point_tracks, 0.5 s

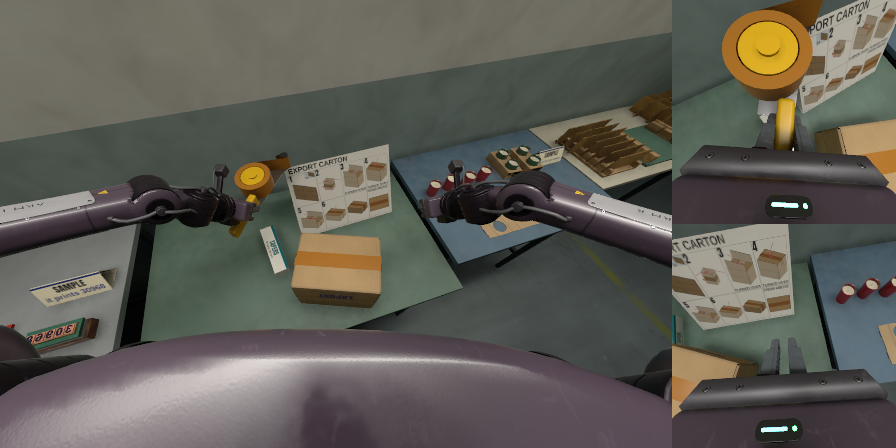R 259 -57 658, -14 -8 99, 97 -20 13, 11. L -253 -50 670, 17 -8 98, 96 24 -15, 22. Base. Camera 846, 0 -54 -84
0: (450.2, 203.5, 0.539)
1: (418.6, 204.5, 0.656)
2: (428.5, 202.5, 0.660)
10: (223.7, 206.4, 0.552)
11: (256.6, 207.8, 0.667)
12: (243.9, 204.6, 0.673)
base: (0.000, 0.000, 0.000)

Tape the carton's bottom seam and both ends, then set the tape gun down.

0: (449.8, 203.5, 0.538)
1: (418.3, 204.6, 0.655)
2: (428.2, 202.5, 0.659)
10: (201.5, 238.9, 0.594)
11: (232.2, 233.9, 0.711)
12: (226.4, 232.6, 0.714)
